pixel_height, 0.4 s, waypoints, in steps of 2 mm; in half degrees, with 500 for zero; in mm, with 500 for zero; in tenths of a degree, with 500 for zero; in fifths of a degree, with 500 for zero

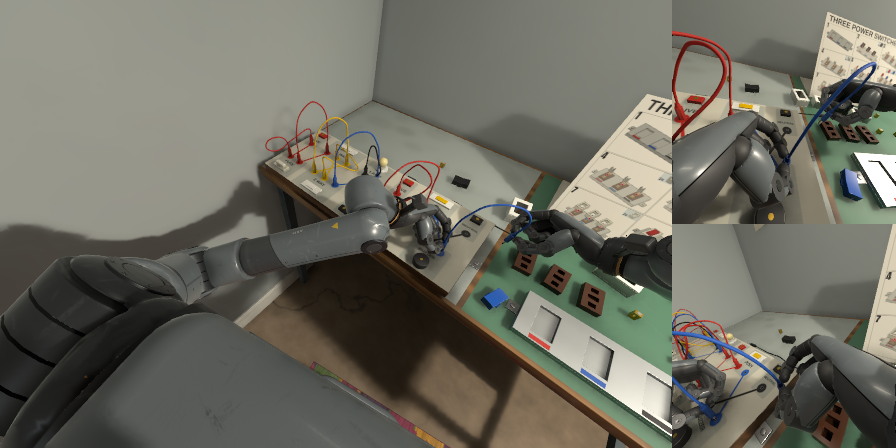R 367 436 307, -74 64 22, 28 -1 96, 0, tips 16 35 108, 25 55 109, 6 45 63, -14 42 57. L 232 462 303, 58 65 -49, -53 -15 -83, 0, tips 17 -34 108, 25 -55 108, 6 -45 63, -14 -43 57. Base. Head 28 52. Camera 1333, 0 79 62, 100 0 0

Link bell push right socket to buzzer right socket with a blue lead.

R511236448500500500501t502506497i499495497m500500501r500500500 L441244435513499513500t501494498i499506496m500500501r500500500 B500500500
